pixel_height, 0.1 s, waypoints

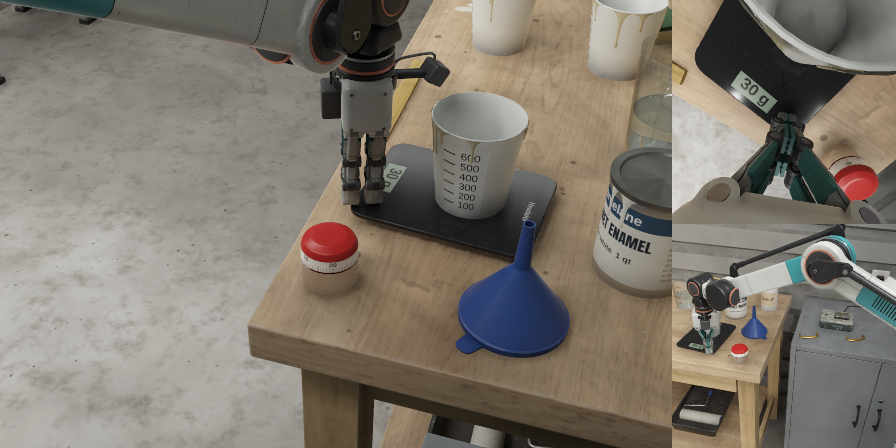R 30 580 804, 0 100 0, 7 0 -100, 0. Camera 620, 0 62 78, 100 0 0

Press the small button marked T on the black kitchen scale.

R361180051500500500500
